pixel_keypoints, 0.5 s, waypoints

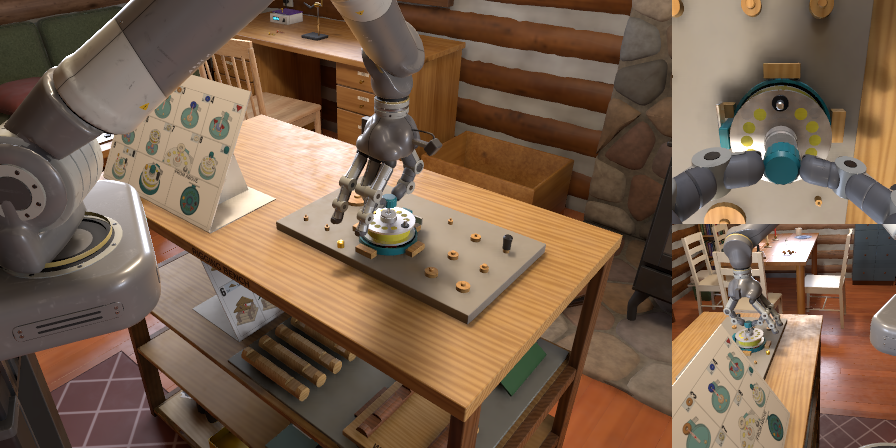R 98 -41 1084, 2 86 52, -72 37 -59, 25, tips 0 -27 158, 30 105 171, 0 21 160, -30 105 171. Base. Camera 629, -2 -86 -51

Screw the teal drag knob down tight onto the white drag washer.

R553386507556470503545478511t500502499i500501500m500497499r500500500 B500500500
